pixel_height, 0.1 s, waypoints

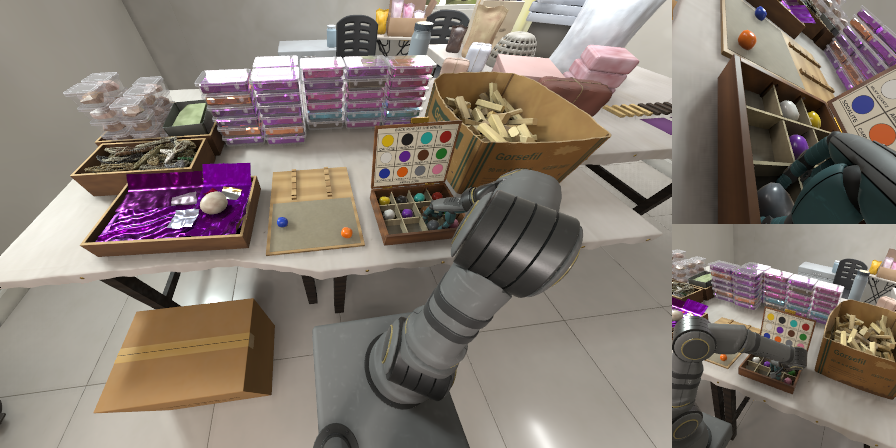R 279 500 399, 0 100 0, -79 0 61, 17, tips 12 19 105, 13 60 105, 5 38 53. Base. Camera 526, 0 78 63, 100 0 0

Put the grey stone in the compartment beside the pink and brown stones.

R433224025500500500501t500500500i500500500m500500501 B500500500
